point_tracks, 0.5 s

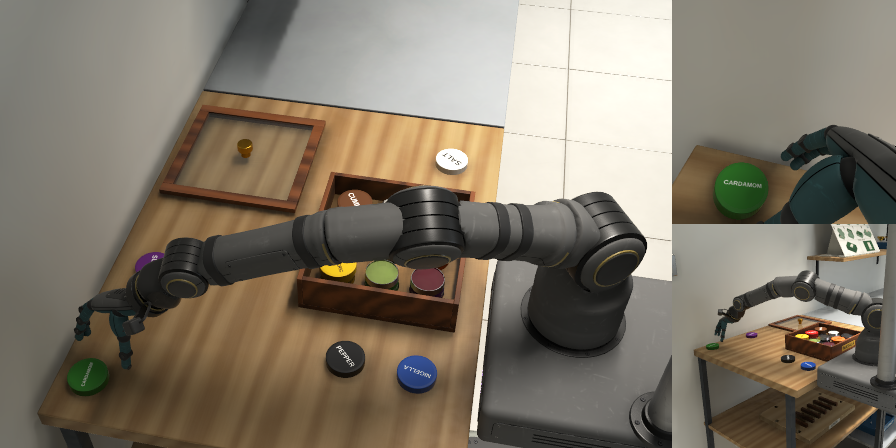R -330 175 1248, -24 85 46, -82 -43 38, 74, tips 12 -4 105, 18 83 105, 3 83 105. Base. Camera 1887, -1 -70 -72
0: (113.0, 276.3, 1.193)
1: (127.2, 362.2, 1.231)
2: (79.5, 330.1, 1.266)
3: (0.012, -0.004, 0.105)
4: (0.018, 0.083, 0.105)
5: (0.003, 0.083, 0.105)
base: (0.000, 0.000, 0.000)

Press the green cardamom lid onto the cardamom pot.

0: (97.8, 297.9, 1.195)
1: (103.9, 384.2, 1.230)
2: (62.1, 345.7, 1.270)
